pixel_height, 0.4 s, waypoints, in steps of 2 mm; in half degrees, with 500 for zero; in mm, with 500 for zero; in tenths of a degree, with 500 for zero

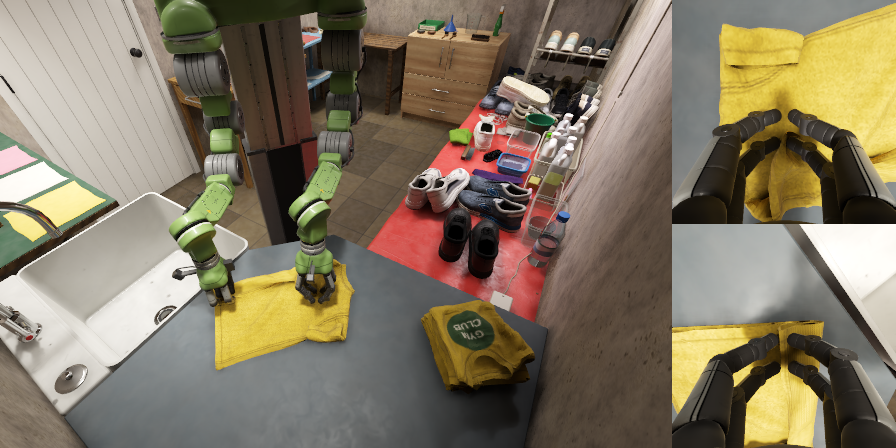R -337 737 499, 0 100 1, -26 -1 97, 9, tips 19 -13 146, 18 12 145, -18 12 146, -18 -12 146. L -82 724 489, -1 98 -21, -100 1 6, 6, tips 18 11 146, 18 -11 146, -18 -12 146, -18 11 146. Base. Camera 1621, -3 69 72, 100 5 0

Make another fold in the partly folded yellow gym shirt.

R224297442500500500515t500493501i500508501m500509502r500490502 L317293448500500500512t500506500i500494500m500495500r500505500 B500500500
